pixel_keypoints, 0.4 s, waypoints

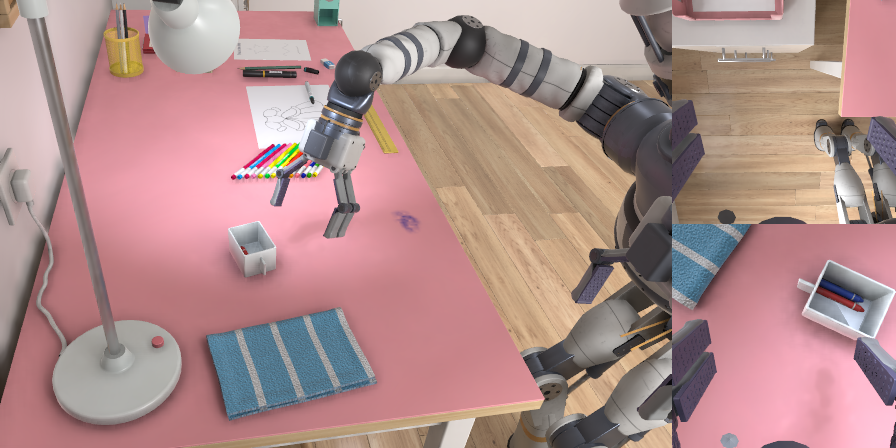R -49 -11 926, -35 91 24, -79 -42 44, 105. L 255 117 540, -24 78 57, -19 -62 76, 120. Camera 1413, 8 -78 -62

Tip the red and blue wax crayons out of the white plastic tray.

R499383522480510506438445534 L853541500
